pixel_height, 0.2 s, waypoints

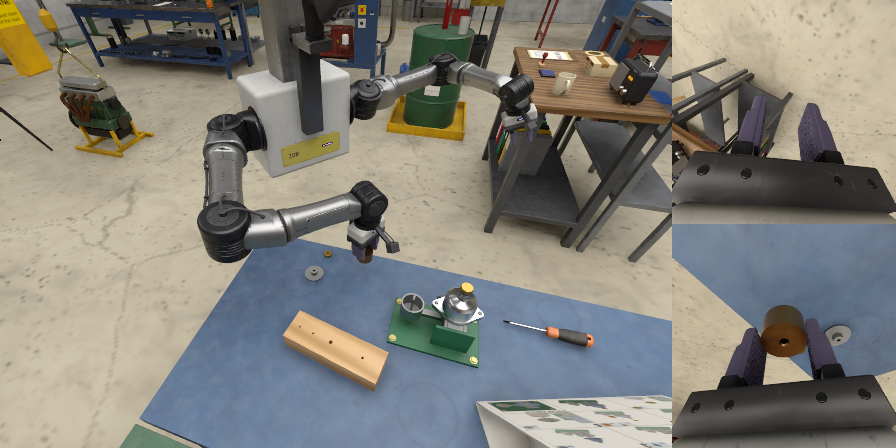R 66 649 582, 0 100 0, -70 0 -71, 44. L 624 539 980, 42 91 -7, -88 42 21, 36. Base. Camera 787, -2 69 73, 100 2 0

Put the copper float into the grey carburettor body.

R376252161500502500497 L520137249
